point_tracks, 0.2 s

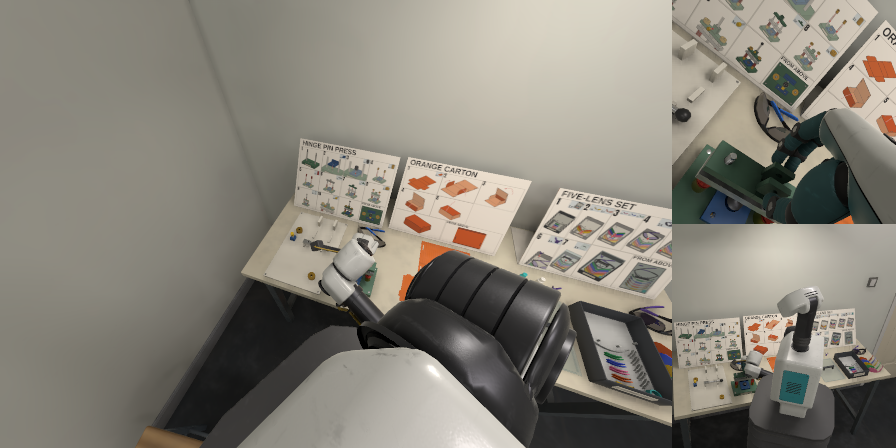R 66 105 716, 3 58 82, 32 -78 54, 27, tips 15 25 124, 23 67 125, 6 67 125, -10 43 56, -22 42 51. Base. Head -41 51. Camera 763, 0 -63 -78
0: (357.7, 236.0, 0.618)
1: (353.6, 262.3, 0.703)
2: (357.5, 249.7, 0.729)
3: (0.015, 0.025, 0.124)
4: (0.023, 0.067, 0.125)
5: (0.006, 0.067, 0.125)
6: (-0.010, 0.043, 0.056)
7: (-0.022, 0.042, 0.051)
base: (0.000, 0.000, 0.000)
head: (-0.723, 0.888)

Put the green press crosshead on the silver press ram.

0: (357.6, 236.0, 0.618)
1: (353.3, 263.0, 0.702)
2: (357.7, 249.0, 0.730)
3: (0.015, 0.023, 0.124)
4: (0.024, 0.071, 0.125)
5: (0.006, 0.071, 0.126)
6: (-0.010, 0.042, 0.060)
7: (-0.021, 0.039, 0.056)
